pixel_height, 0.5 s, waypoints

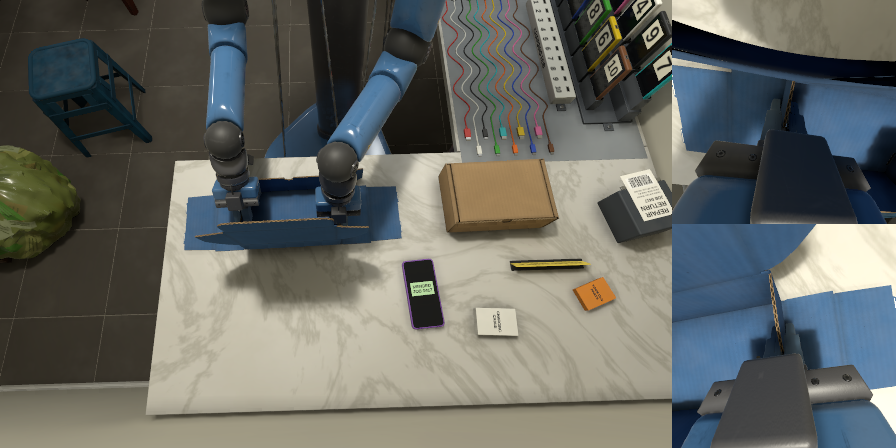R -223 837 266, 3 83 -55, -100 0 -6, 7. L 0 832 266, 1 97 -24, -100 0 -4, 12. Base. Camera 857, -1 95 31, 100 1 0

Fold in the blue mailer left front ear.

R246227009500500500498 L336184101502498500500 B500500500
